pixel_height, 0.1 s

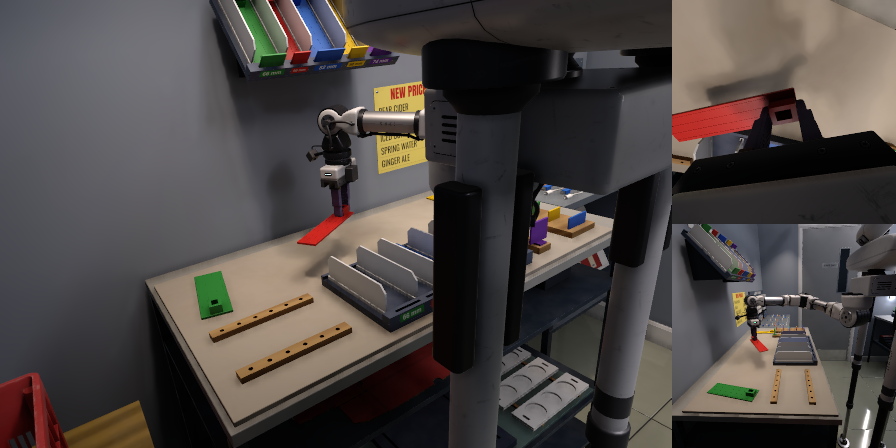R -18 365 1062, -1 100 1, 45 -1 89, 34. Base. Camera 484, -3 36 93, 100 9 0

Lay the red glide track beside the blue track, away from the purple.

R349214119499460500467 B500500500
